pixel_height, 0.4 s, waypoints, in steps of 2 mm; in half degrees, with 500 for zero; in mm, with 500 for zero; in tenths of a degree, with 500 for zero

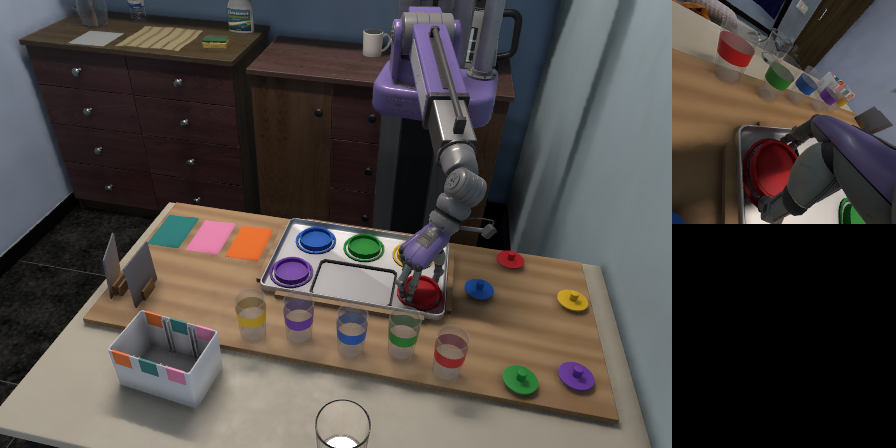R 200 783 827, 1 100 -1, -79 0 -61, 74, tips 15 2 122, 24 90 123, 6 90 123, -8 29 64, -17 31 56. Base. Camera 1662, 1 60 80, 100 -2 0

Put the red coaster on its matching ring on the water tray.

R419287438499500499486t501512500i499492501m500495500r500500499l501500501 B500500500
